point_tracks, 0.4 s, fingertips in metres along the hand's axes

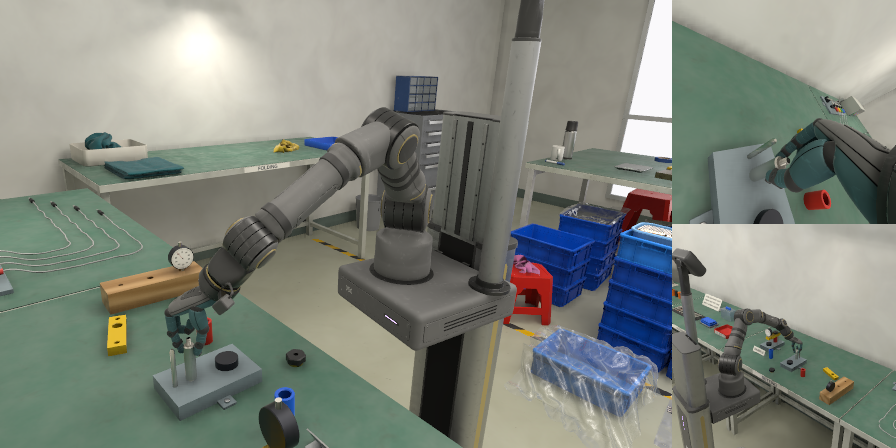R -238 199 756, -4 95 31, -97 -10 20, 8, tips 13 25 105, 14 52 106, 5 38 58. Base. Camera 1324, 3 -95 -32
0: (182.7, 278.6, 0.718)
1: (195.5, 347.6, 0.753)
2: (179.9, 344.9, 0.759)
3 thumb: (0.013, 0.025, 0.105)
4 index: (0.014, 0.052, 0.106)
5 middle: (0.005, 0.038, 0.058)
base: (0.000, 0.000, 0.000)

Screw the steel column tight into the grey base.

0: (182.6, 279.0, 0.718)
1: (196.4, 348.1, 0.753)
2: (179.0, 345.2, 0.759)
3 thumb: (0.005, 0.024, 0.105)
4 index: (0.022, 0.053, 0.105)
5 middle: (0.005, 0.038, 0.057)
